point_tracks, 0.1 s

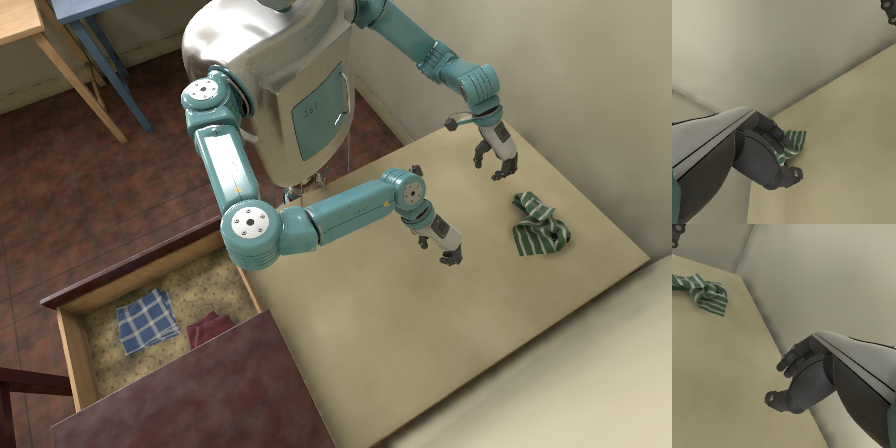R 224 59 830, 3 46 89, 86 44 -26, 34, tips 15 22 125, 21 71 126, 4 71 125. L 382 -137 927, 3 47 88, -75 -57 33, 34, tips 15 -22 125, 21 -71 126, 4 -72 125. Base. Camera 1005, -3 -46 -89
0: (447.1, 224.9, 0.723)
1: (423.3, 243.7, 0.837)
2: (445.7, 254.8, 0.823)
3: (0.015, 0.022, 0.125)
4: (0.021, 0.071, 0.126)
5: (0.004, 0.071, 0.125)
10: (504.8, 136.2, 0.820)
11: (477.5, 162.8, 0.935)
12: (496.7, 174.1, 0.918)
13: (0.015, -0.022, 0.125)
14: (0.021, -0.071, 0.126)
15: (0.004, -0.072, 0.125)
base: (0.000, 0.000, 0.000)

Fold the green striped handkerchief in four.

0: (446.8, 224.7, 0.723)
1: (423.1, 243.5, 0.837)
2: (445.5, 254.7, 0.822)
3: (0.015, 0.021, 0.124)
10: (504.6, 136.1, 0.820)
11: (477.2, 162.6, 0.935)
12: (496.5, 174.0, 0.917)
14: (0.021, -0.072, 0.126)
15: (0.004, -0.071, 0.126)
base: (0.024, 0.051, 0.044)
